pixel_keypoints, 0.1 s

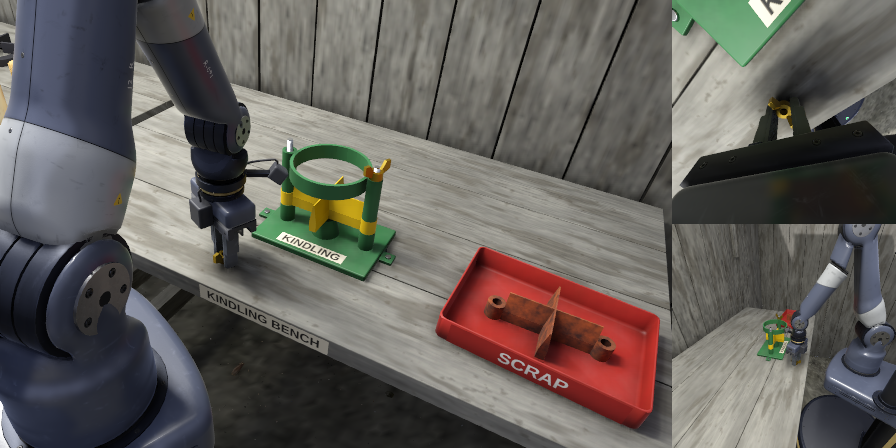R -174 48 797, -8 80 60, 63 51 -59, 19. Base. Camera 1322, 8 -80 -60

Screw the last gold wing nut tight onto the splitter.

R386445496387535490393546503 B500500500
